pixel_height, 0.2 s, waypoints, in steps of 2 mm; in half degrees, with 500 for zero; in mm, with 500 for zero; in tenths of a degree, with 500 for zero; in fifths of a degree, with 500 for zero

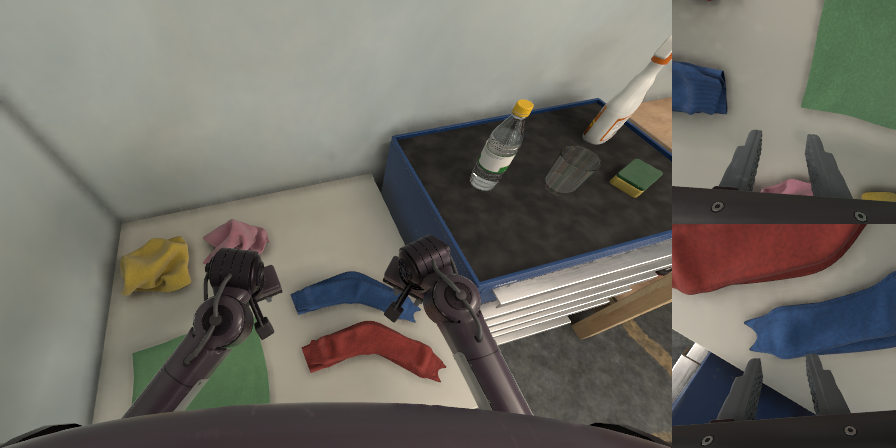R 160 660 276, 7 99 12, -86 0 51, 38. L -168 640 254, -8 98 16, -91 0 -41, 38. Base. Head 0 54. Camera 1531, 0 81 58, 100 0 0

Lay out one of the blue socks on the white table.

R406297429501499500500 L256300446 B500500500
